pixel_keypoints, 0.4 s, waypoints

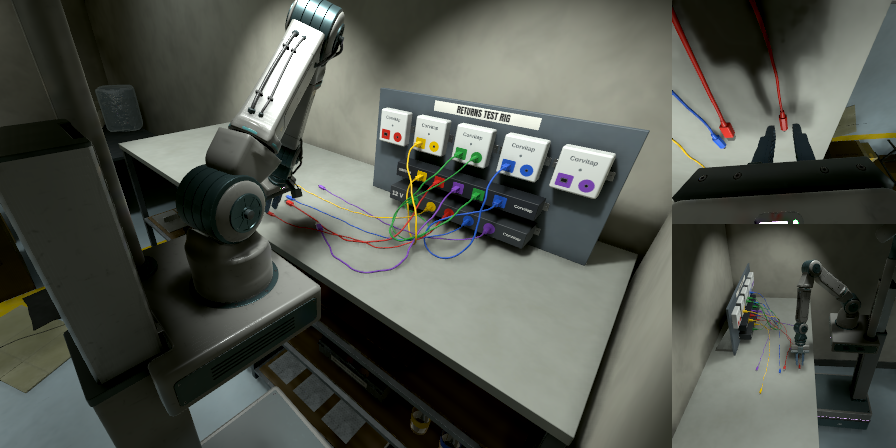R -210 -56 1106, -33 63 70, -67 37 -64, 24. Base. Camera 551, 2 -86 -51

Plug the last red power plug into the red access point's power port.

R443442512439478510430485510 B500500500
